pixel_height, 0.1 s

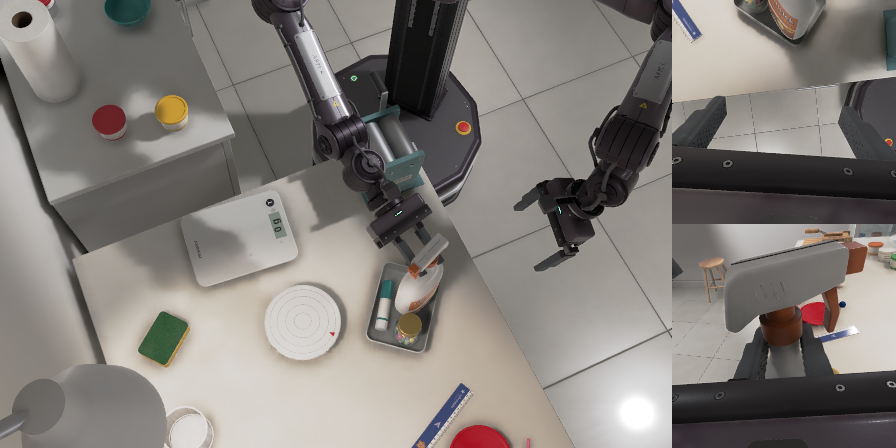R 196 1312 479, 57 25 -78, -81 0 -59, 29. L 380 1280 523, -39 92 -8, -22 0 98, 110. Camera 1532, 2 92 39, 100 -2 0

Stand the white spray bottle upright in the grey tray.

R426265208500500500490 L531235252
